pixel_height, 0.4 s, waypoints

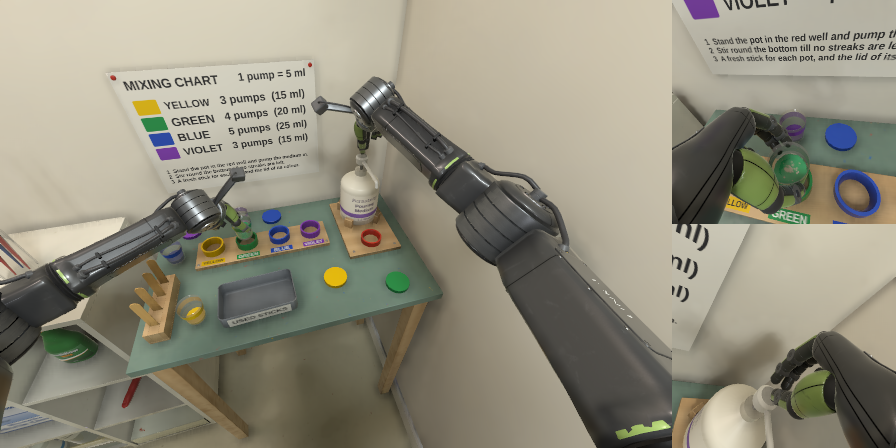R 70 334 648, 2 97 25, 15 -25 96, 3, tips 15 38 125, 23 56 126, 6 55 125, -10 41 66, -22 39 60. L -251 484 520, 33 88 33, 70 0 -71, 43, tips 15 -16 124, 24 -75 125, 6 -74 125, -10 -43 56, -22 -42 50. Base. Head 0 43. Camera 577, 0 68 73, 100 0 0

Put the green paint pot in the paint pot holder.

R362146242500500500499t501501499i500500500m500501500r500500500l500500499 L240224082500500500485t500488499i499506499m500506499r500500500l501500500 B500500500
